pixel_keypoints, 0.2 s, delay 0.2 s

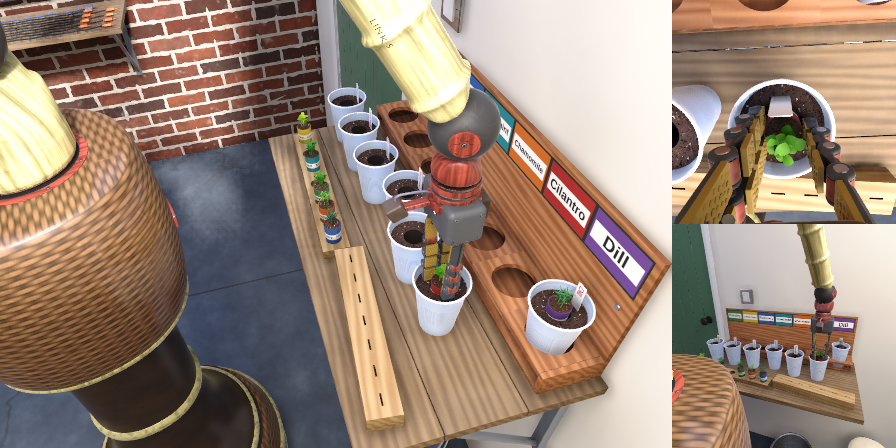R 164 83 757, 7 71 70, 24 67 -70, 32. Base. Camera 722, -6 -71 -70

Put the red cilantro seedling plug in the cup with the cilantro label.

R612496500597558504612601497 B500500500
